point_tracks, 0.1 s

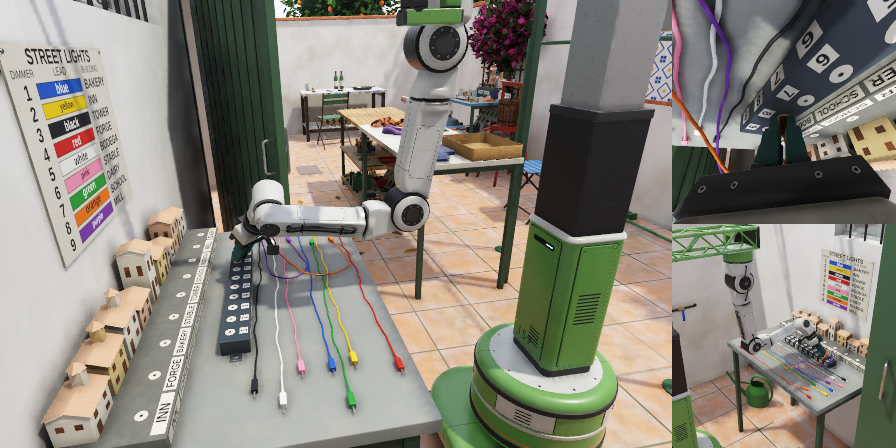R -263 83 1138, -45 63 63, -58 33 -75, 11. Base. Camera 562, -3 -92 -38
0: (253.3, 225.8, 1.063)
1: (243.0, 251.3, 1.149)
2: (234.6, 255.6, 1.126)
base: (0.000, 0.000, 0.000)

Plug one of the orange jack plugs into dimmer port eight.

0: (253.5, 225.8, 1.063)
1: (245.3, 250.4, 1.155)
2: (232.7, 256.8, 1.121)
